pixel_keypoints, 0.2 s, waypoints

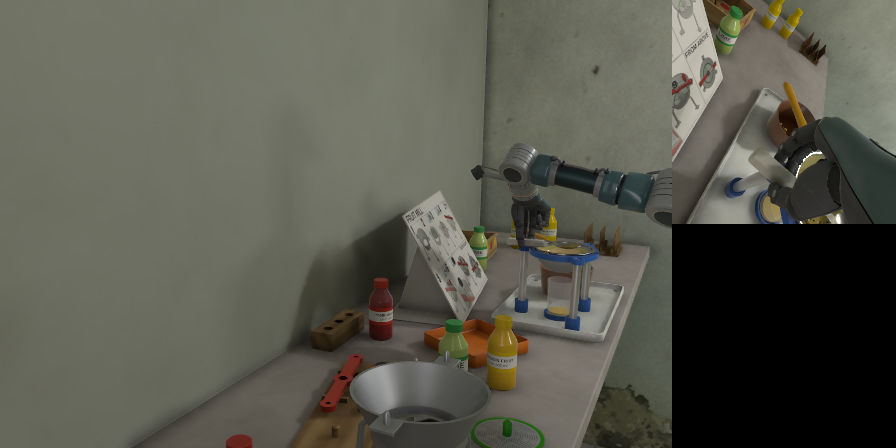R 447 40 1581, 1 98 20, 55 -18 82, 16, tips 16 35 124, 24 68 125, 6 64 125, -10 40 61, -21 39 55. Base. Camera 540, -1 -98 -20

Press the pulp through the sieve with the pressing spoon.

R687449500683525504686522496t500509497i500496499m500494497r500500497l500500498 B500500500
